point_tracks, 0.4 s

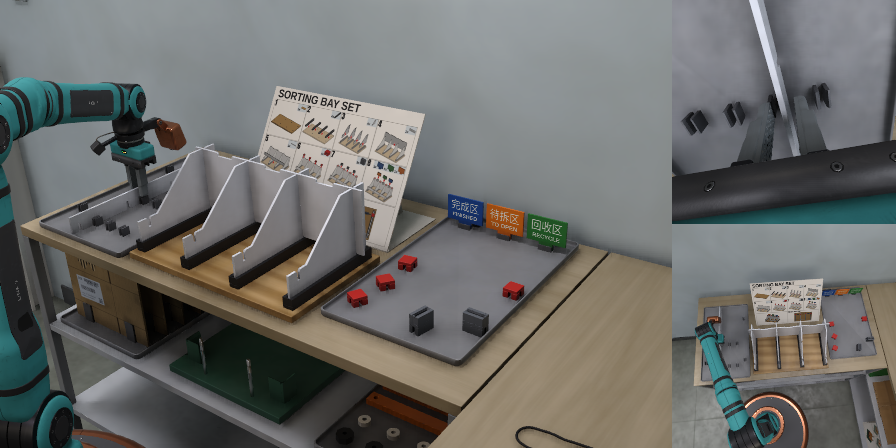R -482 -84 2010, 5 90 44, -79 -23 57, 22. Base. Camera 827, -5 -90 -44
0: (130.3, 142.4, 1.957)
1: (143.7, 190.3, 1.998)
2: (132.6, 186.7, 2.022)
base: (0.000, 0.000, 0.000)

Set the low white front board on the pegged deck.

0: (130.0, 140.8, 1.956)
1: (140.6, 187.8, 2.003)
2: (135.2, 186.1, 2.014)
